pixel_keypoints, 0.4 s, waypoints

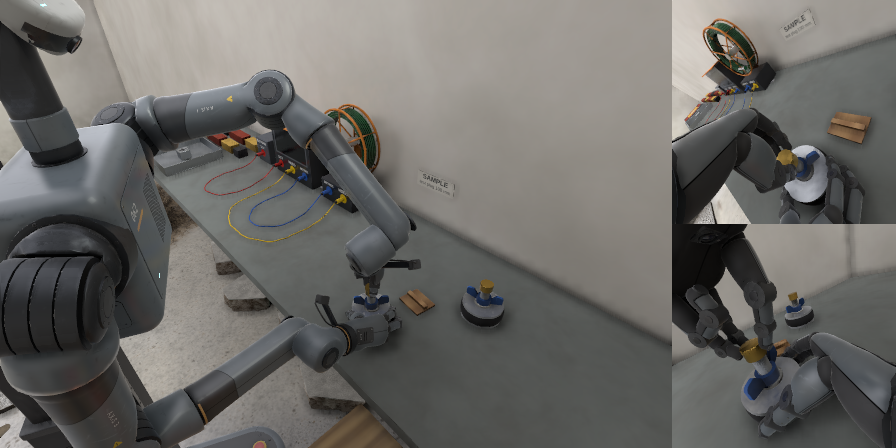R 87 219 931, 9 -3 100, 100 -2 -9, 89, tips 17 -8 123, 28 96 125, 6 98 125, -14 43 56. L 84 147 900, 5 81 58, 2 58 -82, 20, tips 18 -30 123, 25 -66 125, 6 -66 124, -14 -43 56. Base. Camera 1595, -6 -82 -57

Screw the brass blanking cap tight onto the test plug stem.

R535655502515633501554635503t503529504i502482501m496485499r500500500 L534533498531597509538588489t502479492i499512497m500511496r500500500 B500500500
